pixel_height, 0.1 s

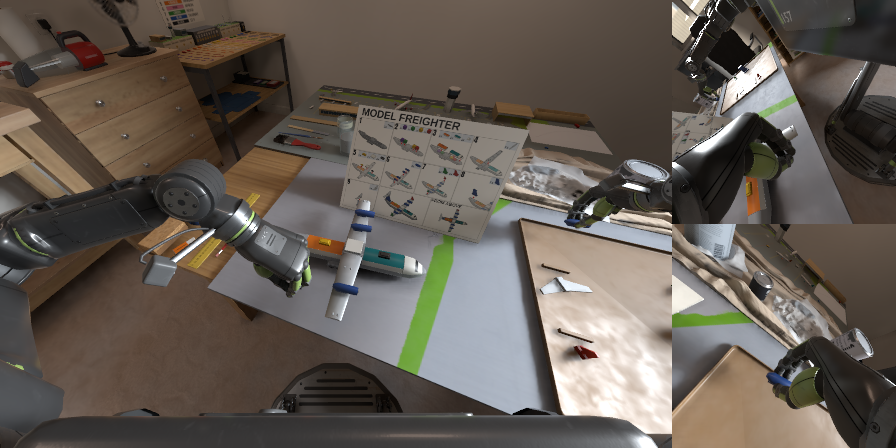R 641 444 395, 0 100 -1, 31 1 95, 11, tips 15 34 124, 24 59 126, 6 60 125, -10 41 57, -22 41 52. L -86 384 179, 0 100 0, -97 0 25, 0, tips 15 -42 123, 24 -51 125, 6 -50 125, -10 -42 60, -21 -41 54. Base. Head 0 49. Camera 535, 0 76 65, 100 0 0

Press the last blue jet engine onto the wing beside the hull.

R579218095500500500489t502514496i499492498m499494498r500500499l500500500 L288286151t500498499i499502499m500501499r500500500l500500500 B500500500
